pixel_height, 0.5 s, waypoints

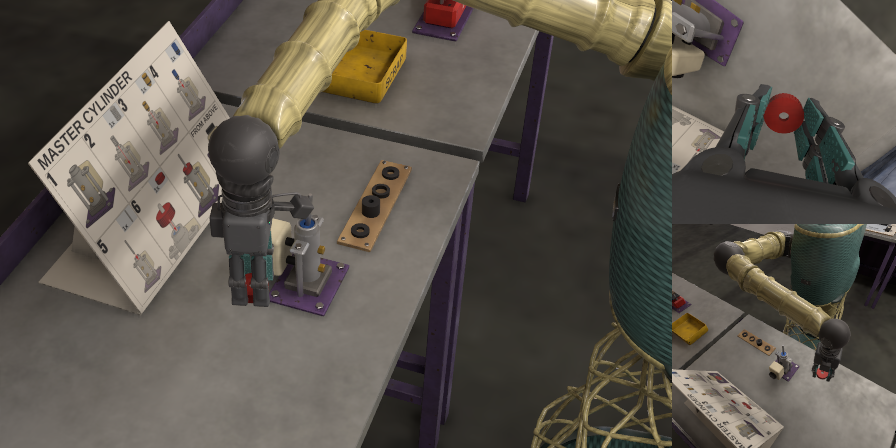R -117 1043 1035, -1 100 0, -7 0 -100, 40. Base. Camera 1227, 0 67 74, 100 0 0

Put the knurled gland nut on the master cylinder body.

R271227219500434499461 B500500500
